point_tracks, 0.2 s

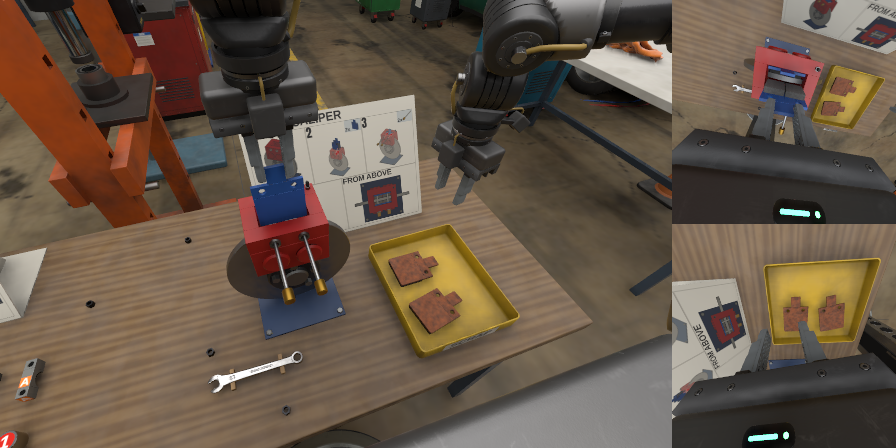R 220 -65 592, 0 66 76, 48 66 -58, 40. L -80 -72 398, -1 62 78, 95 -24 21, 26. Base. Camera 616, 0 -66 -75
0: (469.8, 135.0, 0.501)
1: (438.7, 180.2, 0.609)
2: (460.2, 198.8, 0.575)
10: (255.7, 74.7, 0.304)
11: (290.4, 163.7, 0.403)
12: (255.4, 170.9, 0.393)
base: (0.000, 0.000, 0.000)

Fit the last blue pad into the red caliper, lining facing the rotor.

0: (470.0, 135.0, 0.500)
1: (438.9, 180.3, 0.608)
2: (460.3, 198.9, 0.574)
10: (259.1, 92.9, 0.313)
11: (290.1, 176.1, 0.411)
12: (260.3, 182.4, 0.403)
